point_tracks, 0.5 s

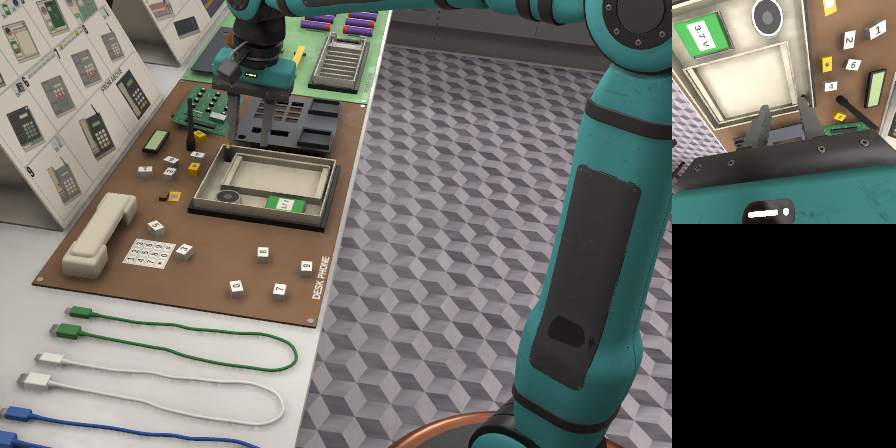R -131 -136 1184, -14 81 57, -98 -19 3, 38. Camera 635, 8 -82 -57
0: (254.8, 58.4, 1.117)
1: (267.0, 136.4, 1.184)
2: (229.1, 129.2, 1.185)

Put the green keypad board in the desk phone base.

0: (242.1, 30.2, 1.208)
1: (249.1, 103.9, 1.276)
2: (214.2, 95.0, 1.276)
